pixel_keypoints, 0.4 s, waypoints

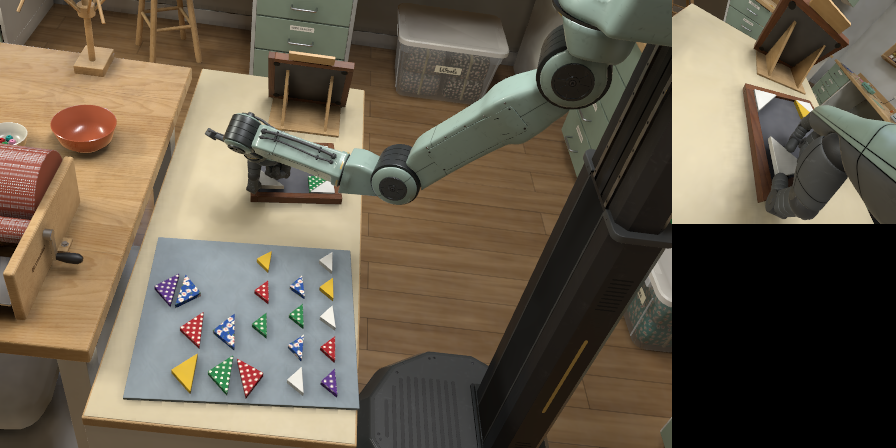R -174 -100 1739, -12 72 68, 55 -52 65, 22, tips 22 27 129, 22 84 130, 8 53 80, -13 49 72. Base. Camera 1169, 13 -72 -68

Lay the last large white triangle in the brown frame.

R432385504425448505433438502t500502499i500497499m500500500r500500500 B500500500
